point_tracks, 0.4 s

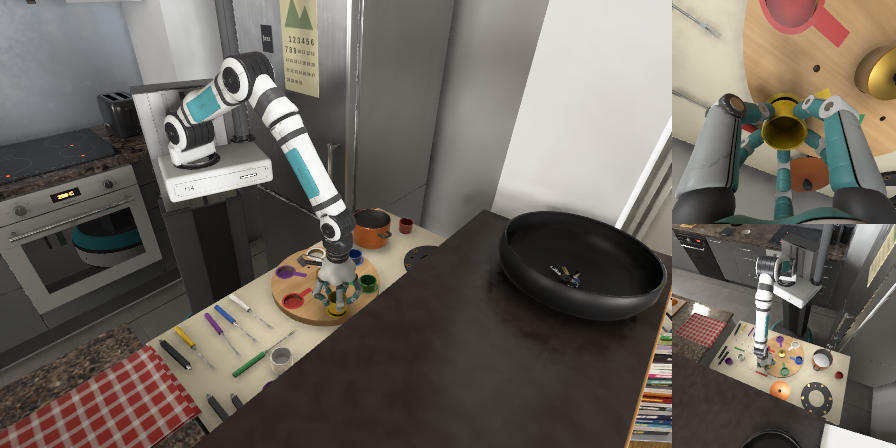R 4 209 1025, 0 83 55, 91 -23 35, 47, tips 0 -31 145, 30 -9 145, 19 26 145, -19 25 145, -29 -9 145. Base. Camera 809, 0 -83 -55
0: (336.5, 264.5, 0.958)
1: (325.4, 300.9, 1.013)
2: (346.9, 293.8, 1.036)
3: (0.000, -0.031, 0.145)
4: (0.030, -0.009, 0.145)
5: (0.019, 0.026, 0.145)
6: (-0.019, 0.025, 0.145)
7: (-0.029, -0.009, 0.145)
base: (0.000, 0.000, 0.000)

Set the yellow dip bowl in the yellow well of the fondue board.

0: (336.6, 266.4, 0.963)
1: (327.9, 301.8, 1.020)
2: (344.6, 296.2, 1.039)
3: (0.000, -0.010, 0.134)
4: (0.001, -0.001, 0.129)
5: (0.000, 0.001, 0.128)
6: (0.000, 0.002, 0.129)
7: (-0.001, -0.001, 0.129)
